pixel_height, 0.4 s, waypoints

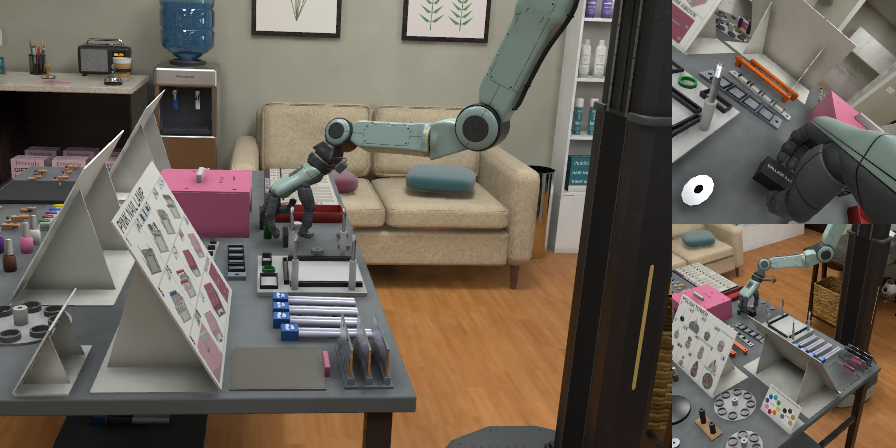R -92 544 1847, 0 100 0, -100 0 -9, 44, tips 20 24 149, 31 87 150, 8 88 150, -14 48 80. Base. Camera 577, 1 27 96, 100 -4 0

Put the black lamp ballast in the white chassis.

R288228035500501500489t500506500i500495500m500493500r500500500 B499500500
